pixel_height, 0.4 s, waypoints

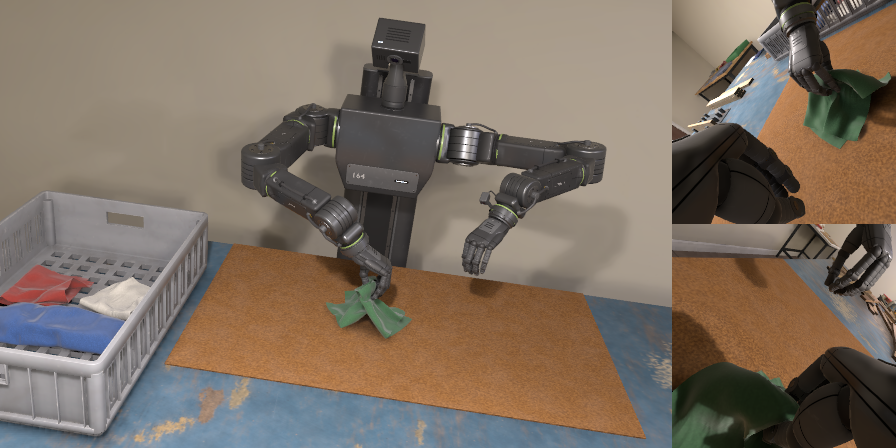R 158 745 1300, 2 100 -1, 100 -2 1, 0, tips 12 29 105, 18 42 106, 1 42 106, -10 38 102, -24 40 92. L 369 680 1329, -8 99 -7, 72 11 68, 5, tips 13 -30 105, 17 -47 106, 3 -48 105, -10 -48 103, -23 -50 92. Base. Camera 807, 4 41 91, 99 -10 0

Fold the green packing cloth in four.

R374281086500499500500t503527488i498486493m503491495r500500500l500500500 L470266127500500500501t500500500i500499500m500500500l500500500 B500500500
